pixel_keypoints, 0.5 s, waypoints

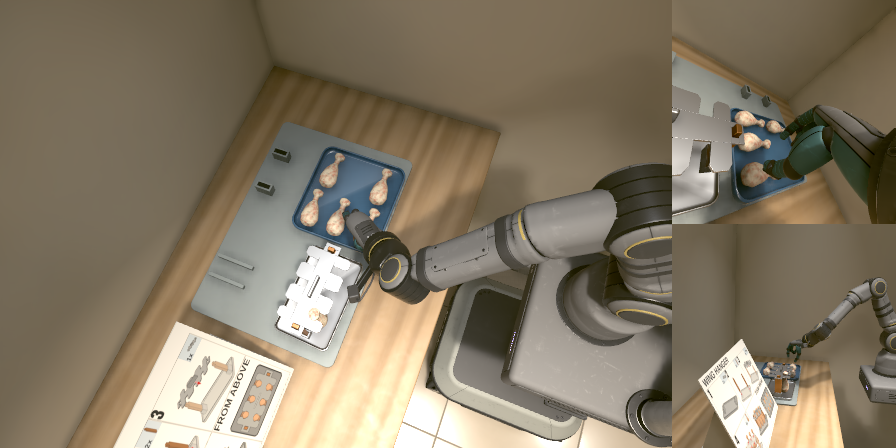R 36 16 890, -5 13 99, -44 -89 9, 23, tips 13 15 104, 13 64 105, 5 37 62. Base. Camera 964, -8 -35 -93

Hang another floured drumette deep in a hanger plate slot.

R528448583544456570529442571t500500500i500500500m500500500 B500500500
